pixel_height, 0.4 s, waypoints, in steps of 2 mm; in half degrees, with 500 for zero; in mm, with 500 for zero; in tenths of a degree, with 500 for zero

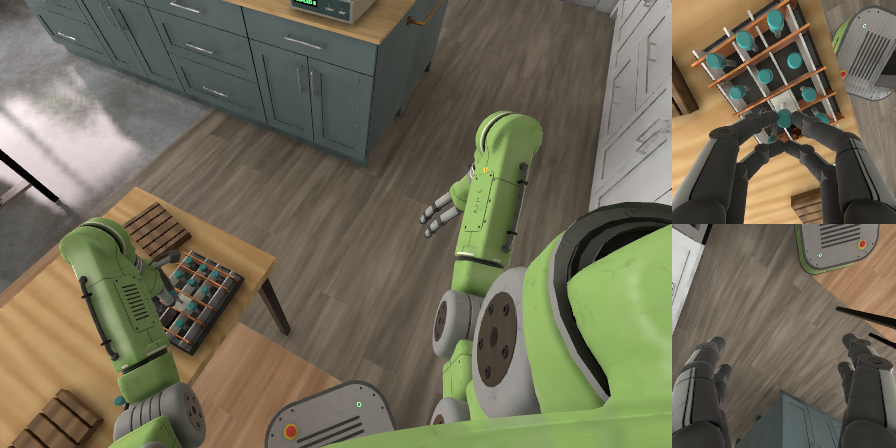R 277 621 397, 0 100 0, -99 0 -14, 126, tips 18 -74 147, 18 74 147, -18 74 147, -18 -74 147. L -399 728 259, 0 100 0, 56 0 -83, 12, tips 19 15 146, 18 -14 146, -18 -5 144, -18 7 144. Base. Camera 1594, 0 84 54, 100 0 0

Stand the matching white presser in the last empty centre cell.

R457222486 L167299424500500500488t500490497i503513495m500505497r500496498 B500500500
